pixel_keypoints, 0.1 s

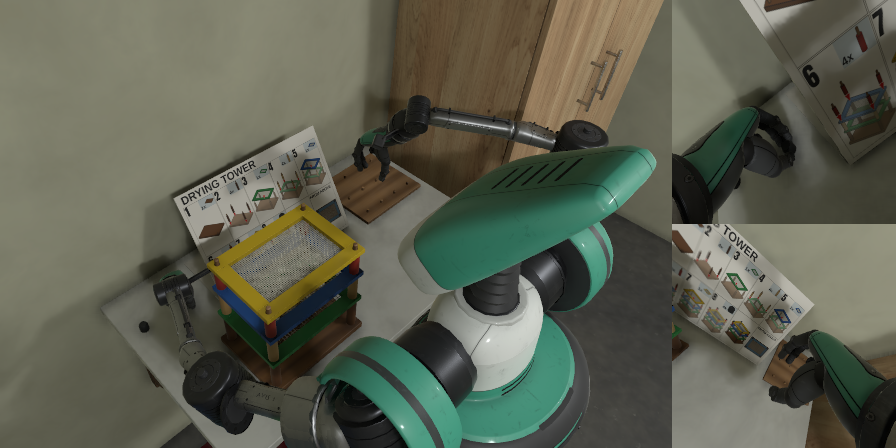R 87 -129 1353, 1 73 69, -71 -48 51, 46, tips 15 16 125, 24 77 125, 6 77 125, -10 41 66, -22 39 60. L -359 188 1378, 12 63 77, 55 60 -58, 14, tips 15 -33 123, 24 -63 125, 6 -61 124, -10 -40 64, -21 -39 58. Base. Camera 1139, 2 -70 -71

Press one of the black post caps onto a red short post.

R537356500546429499524409501t500499499i500500500m500500500r500500500l500499500 L336568494354613498352605492t501487497i499508498m500506498r500500497l501499497 B500500500
